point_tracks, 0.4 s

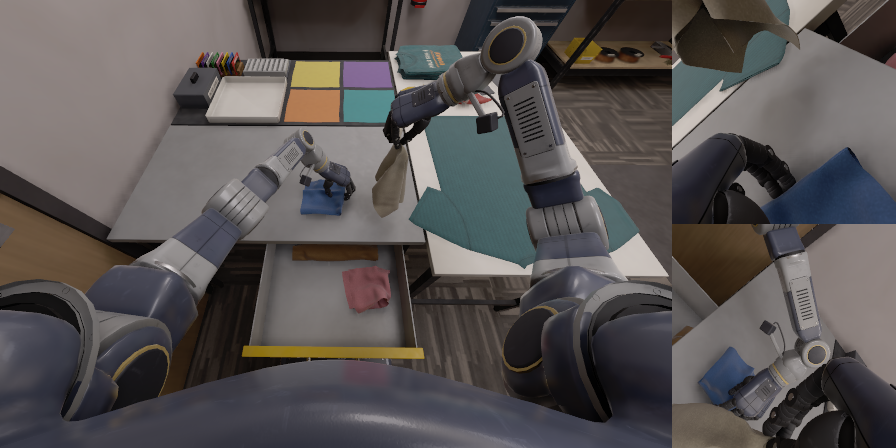R 148 -195 541, 0 26 97, -100 0 0, 0, tips 14 38 125, 25 49 125, 9 52 126, -10 43 56, -22 42 51. L 8 -103 819, 0 50 87, -100 -8 4, 40, tips 15 -19 124, 24 -74 125, 6 -74 126, -10 -41 66, -22 -40 59. Base. Head 0 60. Camera 1436, 0 -50 -87
0: (415.4, 100.6, 0.425)
1: (402.4, 140.0, 0.541)
2: (393.9, 139.9, 0.541)
3: (0.014, 0.038, 0.125)
4: (0.025, 0.049, 0.125)
5: (0.009, 0.052, 0.126)
6: (-0.010, 0.043, 0.056)
7: (-0.022, 0.042, 0.051)
10: (337.8, 170.7, 0.715)
11: (329.0, 193.5, 0.820)
12: (345.8, 194.7, 0.818)
13: (0.015, -0.019, 0.124)
14: (0.024, -0.074, 0.125)
15: (0.006, -0.074, 0.126)
16: (-0.010, -0.041, 0.066)
17: (-0.022, -0.040, 0.059)
base: (0.000, 0.000, 0.000)
head: (0.002, 1.048)

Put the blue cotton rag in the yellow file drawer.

0: (415.2, 100.6, 0.425)
1: (402.3, 139.9, 0.541)
2: (393.8, 139.9, 0.541)
3: (0.018, 0.068, 0.112)
4: (0.020, 0.038, 0.120)
5: (0.005, 0.040, 0.119)
10: (337.7, 171.7, 0.717)
11: (330.0, 194.4, 0.822)
12: (344.5, 195.4, 0.820)
13: (0.015, -0.025, 0.124)
14: (0.024, -0.069, 0.125)
15: (0.006, -0.069, 0.126)
16: (-0.010, -0.041, 0.065)
17: (-0.021, -0.040, 0.059)
head: (0.004, 1.047)
